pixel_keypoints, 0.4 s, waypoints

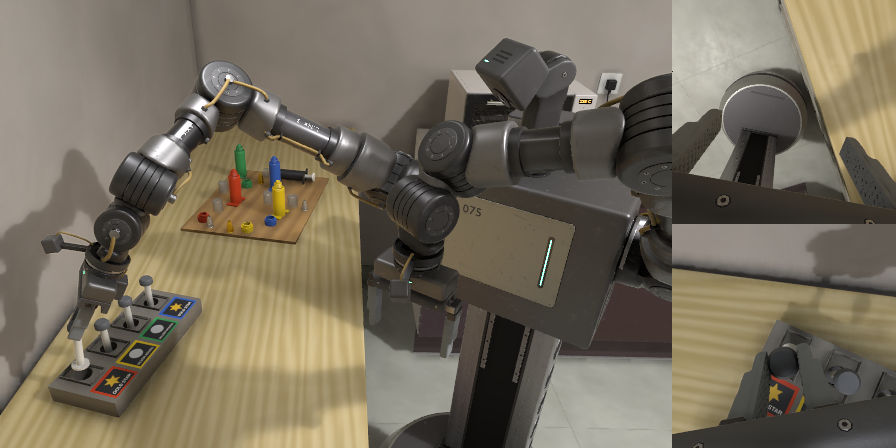R -442 175 898, -48 84 25, -36 -45 81, 25. L 110 161 791, -1 87 49, -81 -29 50, 110. Base. Camera 742, 1 -87 -49

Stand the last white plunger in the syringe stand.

R269567502242658513242648491 L579559500 B500500500
